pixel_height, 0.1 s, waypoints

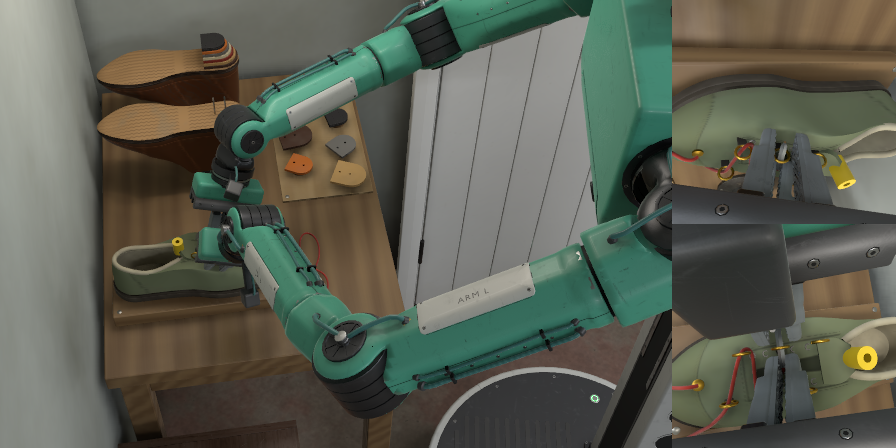R -198 1333 1034, -25 86 -44, -93 -34 -14, 4. L -193 1335 997, -37 86 34, -93 -35 -14, 15. Base. Camera 1450, 0 78 63, 100 0 0

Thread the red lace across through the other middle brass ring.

R213245117501500500496 L215263115501500500500 B500500500
